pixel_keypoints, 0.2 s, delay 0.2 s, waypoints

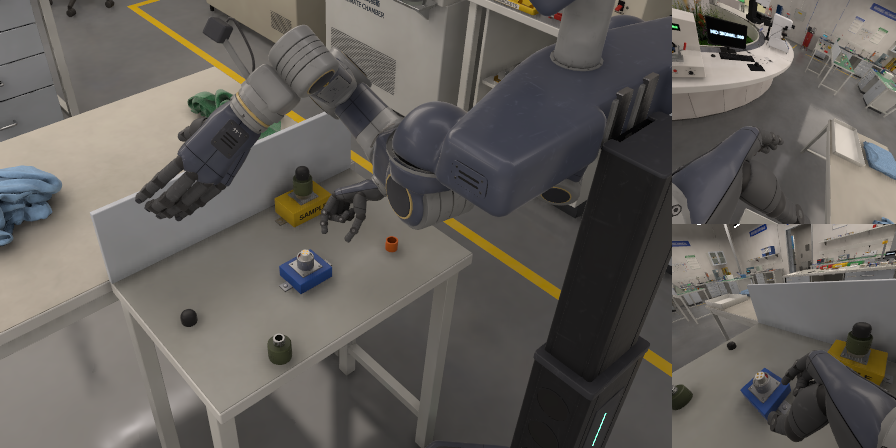R 2 18 1568, -33 94 -2, -88 -30 36, 26, tips 15 18 124, 15 75 125, 6 44 73, -10 40 63, -21 39 58. L -228 -77 949, -69 22 69, 31 -78 55, 96, tips 15 12 123, 21 -106 124, 4 -106 125, -13 -107 122, -28 -104 102. Base. Camera 1119, 0 -76 -64

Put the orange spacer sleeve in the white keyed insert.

R562424525546499528532489528t500500500i500499500m500500501r500500503l500500502 L382373500349367500311462500 B500500500
